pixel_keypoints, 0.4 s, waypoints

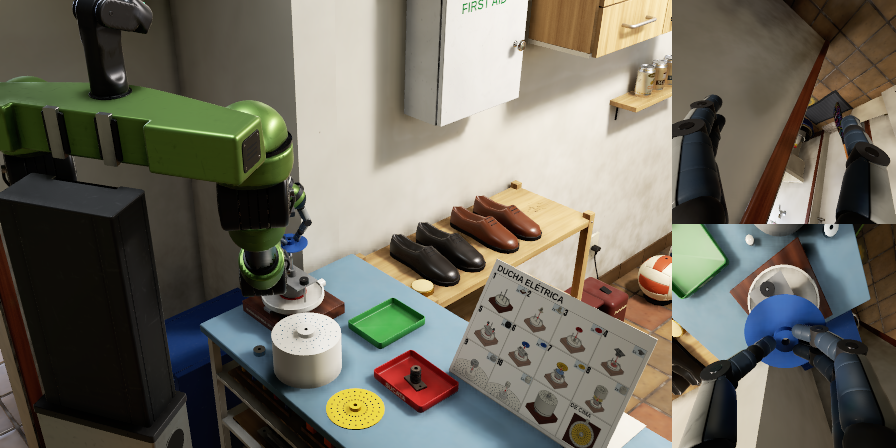R -120 34 2043, 1 87 49, -97 13 -21, 17, tips 0 -17 144, 12 17 146, -12 17 146. L -836 -43 2183, -20 56 81, -37 72 -59, 126, tips 0 75 145, 12 -74 147, -12 -74 147. Base. Camera 2129, -2 -87 -49

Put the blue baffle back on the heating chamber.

R452463502458523501450525503t500511496i500491496m500490497 L196437500185504500216448500 B500500500
